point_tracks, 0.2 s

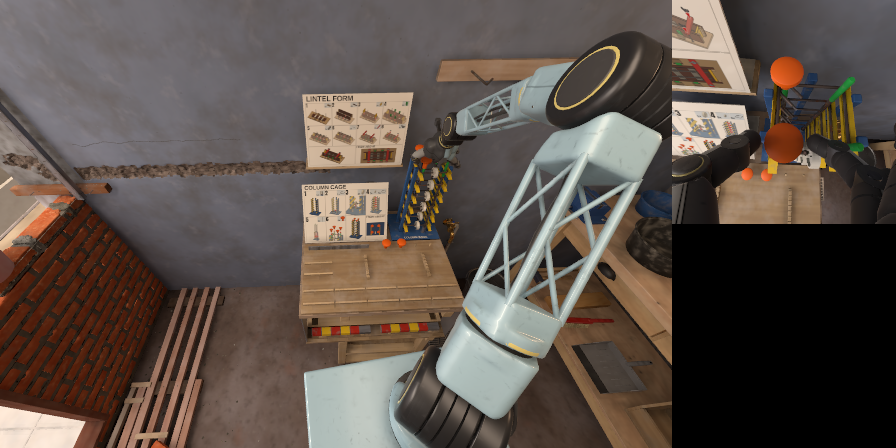R 367 -257 1068, -2 12 99, 100 -4 3, 52, tips 0 -39 176, 30 120 161, 0 37 178, -30 119 161. Base. Camera 1079, 0 -68 -74
0: (438.5, 147.0, 0.949)
1: (417.3, 159.5, 1.067)
2: (435.1, 158.8, 1.070)
3: (0.000, -0.039, 0.176)
4: (0.030, 0.120, 0.161)
5: (0.000, 0.037, 0.178)
6: (-0.030, 0.119, 0.161)
base: (0.000, 0.000, 0.000)

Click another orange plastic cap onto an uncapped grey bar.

0: (438.5, 147.0, 0.949)
1: (417.4, 159.5, 1.067)
2: (435.1, 158.8, 1.070)
3: (0.000, -0.039, 0.175)
4: (0.030, 0.123, 0.158)
6: (-0.030, 0.123, 0.158)
